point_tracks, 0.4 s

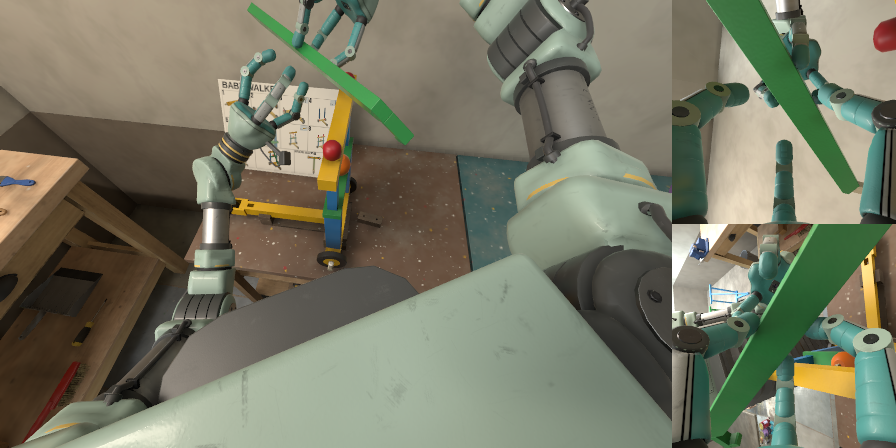R -43 -303 448, -65 70 28, 53 16 84, 41, tips 0 -32 147, 22 15 145, -23 15 146. L -88 -265 449, 66 -70 -29, 53 15 84, 67, tips 0 41 146, 36 -21 147, -36 -21 147. Base. Camera 741, 0 -51 -86
0: (356.6, -12.9, 0.415)
1: (299.8, 39.1, 0.423)
2: (320.7, 64.1, 0.474)
3: (0.000, -0.032, 0.147)
4: (0.022, 0.015, 0.145)
5: (-0.023, 0.015, 0.146)
10: (248.2, 128.2, 0.484)
11: (301.4, 88.4, 0.486)
12: (267.3, 56.5, 0.413)
13: (0.000, 0.041, 0.146)
14: (0.036, -0.021, 0.147)
15: (-0.036, -0.021, 0.147)
base: (0.000, 0.000, 0.000)

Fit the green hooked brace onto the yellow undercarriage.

0: (356.7, -13.2, 0.415)
1: (302.7, 42.3, 0.429)
2: (318.4, 61.1, 0.467)
3: (0.000, -0.022, 0.144)
4: (0.022, 0.009, 0.144)
5: (-0.023, 0.008, 0.145)
10: (254.6, 119.6, 0.479)
11: (308.3, 79.5, 0.481)
12: (275.1, 45.7, 0.408)
13: (0.000, 0.042, 0.146)
